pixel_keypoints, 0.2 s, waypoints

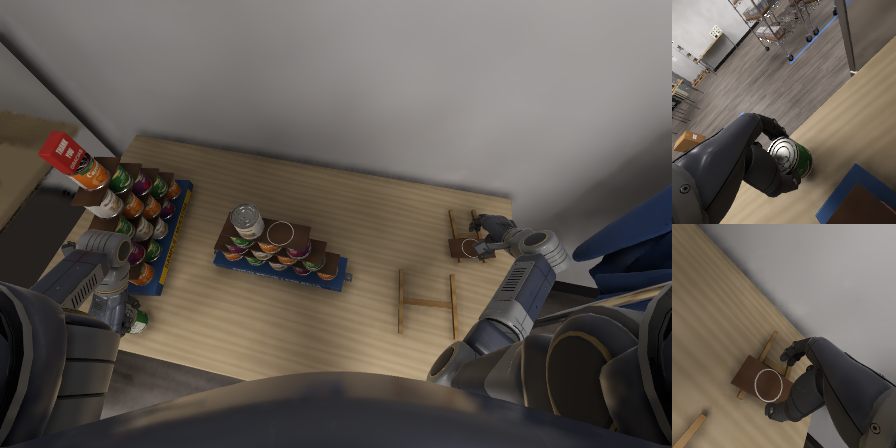R 388 49 815, 0 46 89, 0 -89 46, 68, tips 15 5 125, 24 88 126, 6 89 126, -10 40 66, -21 39 59. L -506 229 722, 0 45 89, 38 -83 42, 50, tips 16 -14 124, 24 -78 125, 6 -79 125, -10 -40 63, -21 -39 57. Base. Head 0 63. Camera 811, 0 -45 -89

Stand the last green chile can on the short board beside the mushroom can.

R662495499644546502637506497t500500500i500500500m500501500r500500500l500500500 L240601412292606421271636431t502465491i499519497m500519495r500500496l501499497 B500499500
